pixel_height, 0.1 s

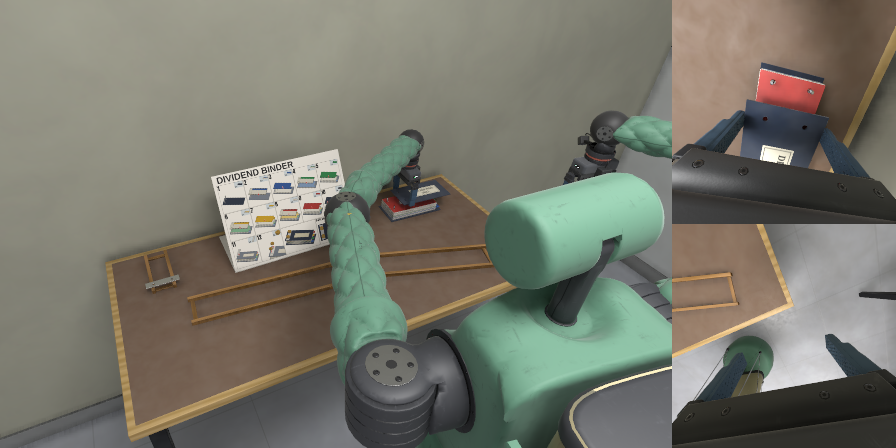R 697 707 1050, 0 100 0, 96 0 28, 110. L 265 925 1371, 0 100 0, -39 0 92, 104. Base. Camera 996, 1 61 79, 100 -2 0

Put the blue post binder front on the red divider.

R580196288 L401194069500500500494 B500500500
